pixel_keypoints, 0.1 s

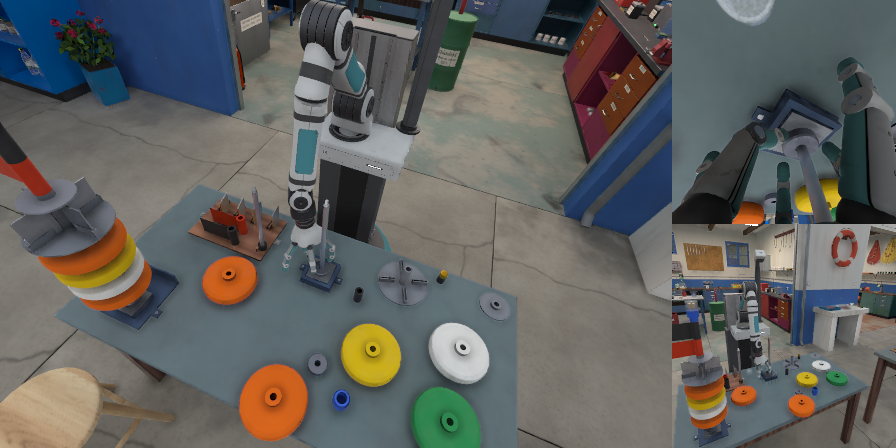R -81 113 1048, 8 77 63, 72 39 -57, 62, tips 0 -5 143, 92 -30 144, 36 47 147, -32 42 147, -91 -30 144. Base. Camera 913, 8 -67 -74

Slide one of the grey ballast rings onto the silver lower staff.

R463495506458525513479547499t500475503i515495491m506509500r494509500l487496492 B500500500
